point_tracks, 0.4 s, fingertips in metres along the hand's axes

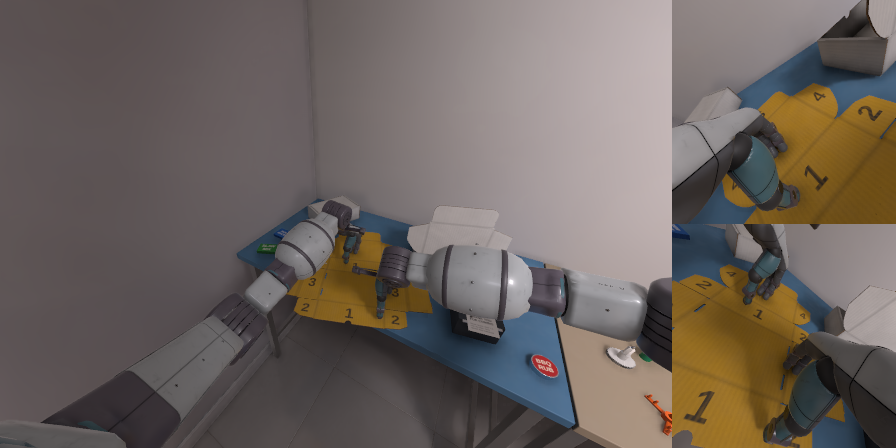R 157 253 780, -3 90 44, 31 -41 86, 96, tips 21 0 154, 30 116 155, 6 116 154. L 60 127 978, -6 89 44, -44 38 -82, 61, tips 22 -17 153, 30 -99 155, 6 -98 154. Base. Head 15 33. Camera 1546, 0 -84 -54
0: (386.6, 269.9, 0.727)
1: (379.3, 311.6, 0.731)
2: (384.1, 287.6, 0.830)
3 thumb: (0.021, 0.000, 0.154)
4 index: (0.030, 0.116, 0.155)
5 middle: (0.006, 0.116, 0.154)
10: (351.8, 228.0, 0.925)
11: (345.4, 258.2, 0.945)
12: (352.9, 248.8, 1.011)
13 thumb: (0.022, -0.017, 0.153)
14 index: (0.030, -0.099, 0.155)
15 middle: (0.006, -0.098, 0.154)
base: (0.000, 0.000, 0.000)
head: (0.260, 0.575)

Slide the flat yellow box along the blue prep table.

0: (372.5, 277.1, 0.706)
1: (361.9, 319.2, 0.711)
2: (373.3, 295.5, 0.805)
3 thumb: (0.022, -0.001, 0.154)
4 index: (0.029, 0.116, 0.155)
5 middle: (0.006, 0.115, 0.155)
10: (348.7, 231.3, 0.913)
11: (340.7, 261.2, 0.936)
12: (350.6, 252.7, 0.996)
14 index: (0.030, -0.096, 0.154)
